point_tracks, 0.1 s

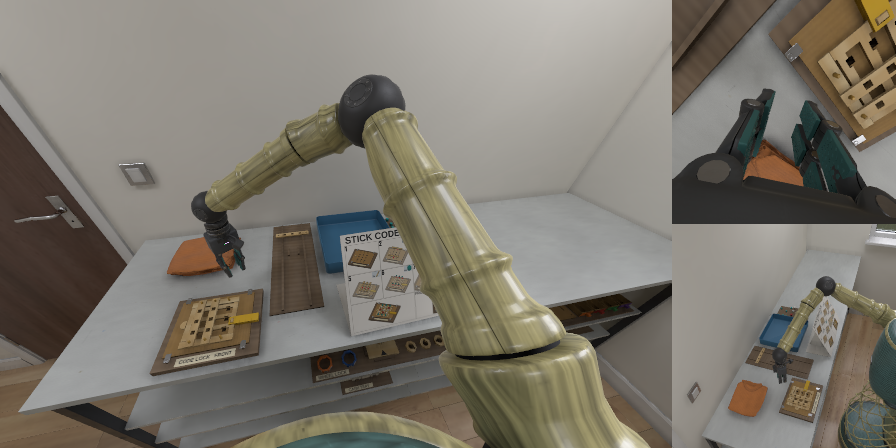R -342 139 746, 0 81 59, -72 41 -56, 32. Base. Camera 1500, 0 -80 -60
0: (221.3, 237.1, 0.675)
1: (239.8, 260.8, 0.761)
2: (224.5, 268.9, 0.732)
base: (0.000, 0.000, 0.000)

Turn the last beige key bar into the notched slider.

0: (232.9, 228.3, 0.710)
1: (248.8, 251.3, 0.798)
2: (235.7, 259.9, 0.764)
